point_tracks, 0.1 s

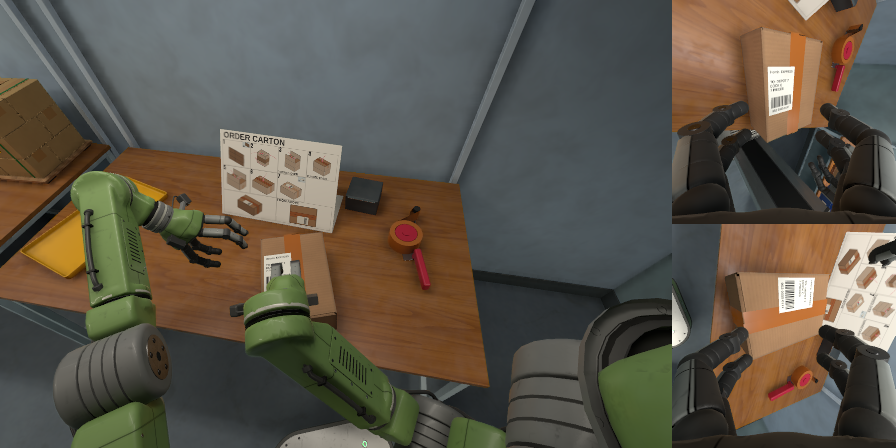R -94 144 602, -9 9 99, -13 -99 8, 79, tips 18 -48 147, 18 47 147, -18 48 147, -18 -48 147. L -253 56 679, 60 43 68, 78 -49 -39, 80, tips 18 48 147, 18 -48 147, -18 -48 147, -18 48 147. Base. Camera 805, 0 -64 -77
0: (285.6, 302.6, 0.483)
1: (292.8, 315.8, 0.599)
2: (287.2, 268.3, 0.606)
3: (0.018, -0.048, 0.147)
4: (0.018, 0.047, 0.147)
5: (-0.018, 0.048, 0.147)
6: (-0.018, -0.048, 0.147)
10: (178.3, 225.5, 0.598)
11: (241.5, 236.8, 0.660)
12: (214.5, 256.3, 0.698)
13: (0.018, 0.048, 0.147)
14: (0.018, -0.048, 0.147)
15: (-0.018, -0.048, 0.147)
16: (-0.018, 0.048, 0.147)
base: (0.000, 0.000, 0.000)

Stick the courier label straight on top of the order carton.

done
